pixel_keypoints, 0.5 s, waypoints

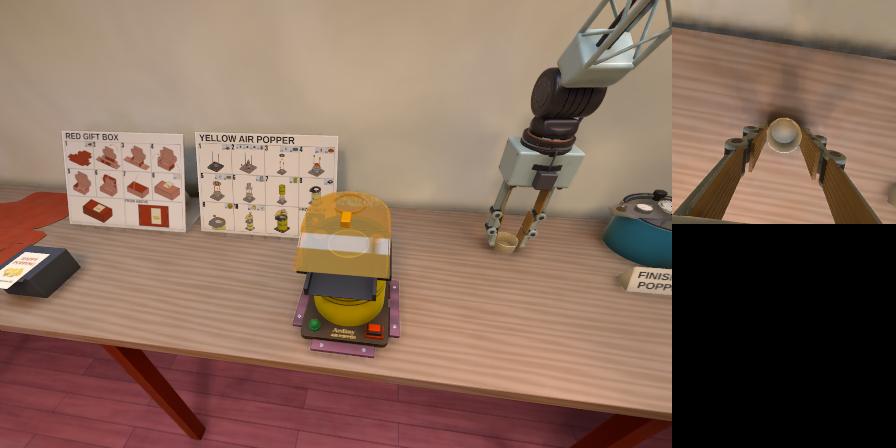R 429 29 755, 4 79 62, 99 6 -14, 56. Base. Camera 545, -3 -78 -62

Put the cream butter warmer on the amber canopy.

R683433450651498455680500456
